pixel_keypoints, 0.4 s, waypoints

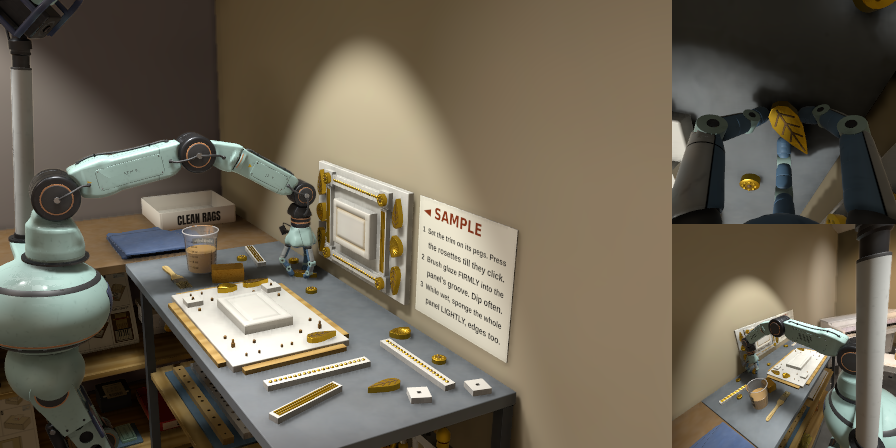R -110 148 2174, -2 96 27, 98 -4 19, 37, tips 0 -27 145, 23 13 145, -23 13 146. Base. Camera 755, 1 -96 -27

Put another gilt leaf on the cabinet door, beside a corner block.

R463511499457568500470566499t500504499i495497498m505497498 B500500500
